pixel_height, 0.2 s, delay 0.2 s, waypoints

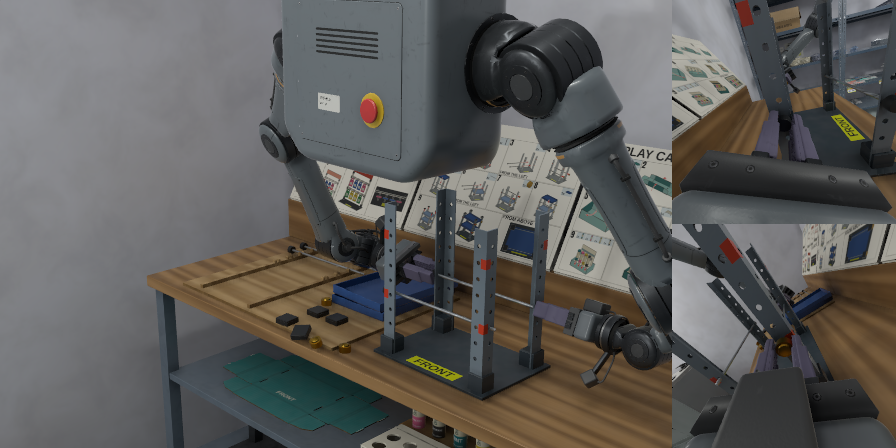R 380 627 1533, -66 -1 75, 69 38 61, 24. L 195 627 1746, 66 0 -76, -70 39 -60, 19. Base. Camera 754, 0 28 96, 100 1 0

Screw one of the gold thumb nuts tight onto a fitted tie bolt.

R545311127463500541495 L433272127536500459481 B500501500
